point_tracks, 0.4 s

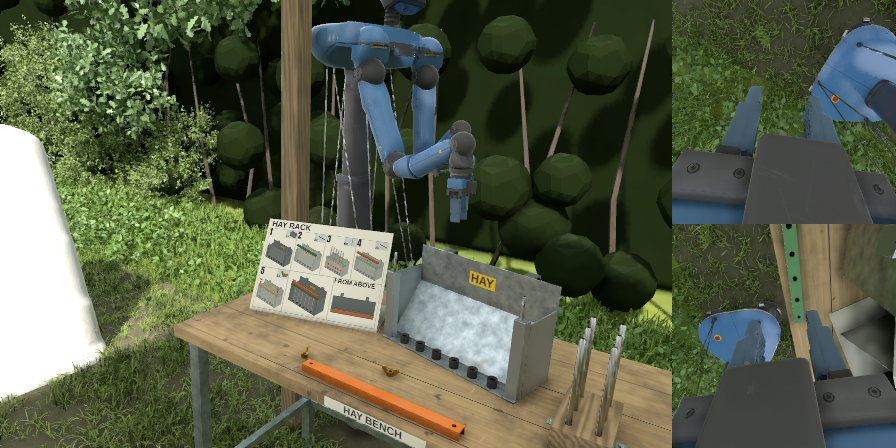R 382 -23 1564, 0 97 22, -59 18 -79, 43. L 493 -139 1946, 5 100 4, -93 3 37, 43. Base. Camera 687, 3 -97 -26
0: (459.8, 177.4, 1.537)
1: (461.7, 214.0, 1.588)
2: (453.6, 217.5, 1.539)
10: (460.8, 156.0, 1.942)
11: (453.8, 187.5, 1.958)
12: (470.5, 186.5, 1.934)
base: (0.000, 0.000, 0.000)

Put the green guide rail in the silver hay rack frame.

0: (459.7, 176.6, 1.539)
1: (461.6, 213.3, 1.591)
2: (453.5, 216.6, 1.541)
10: (460.7, 155.7, 1.944)
11: (453.7, 187.2, 1.960)
12: (470.3, 186.2, 1.937)
base: (0.009, -0.016, -0.003)
